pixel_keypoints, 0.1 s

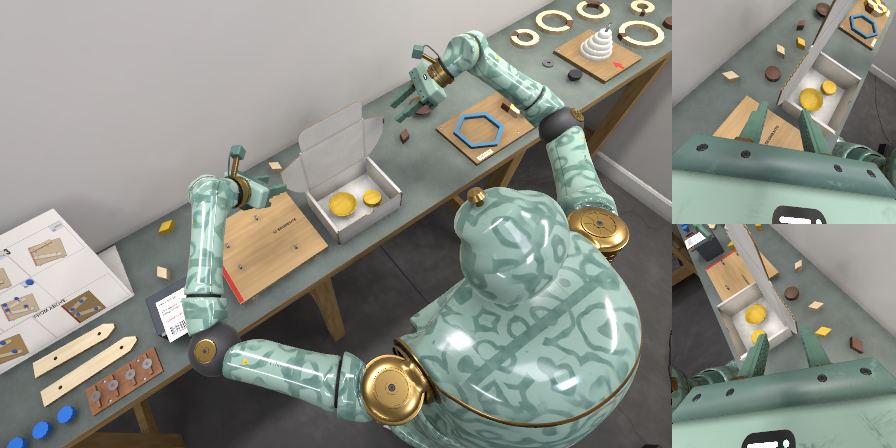R 162 -298 982, -67 48 56, -18 -84 51, 45. L -155 -98 924, 45 -21 87, 84 42 -34, 44. Base. Camera 1829, -9 -49 -87

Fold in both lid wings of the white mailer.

R598281504563340501556315501 L404449500 B500500500
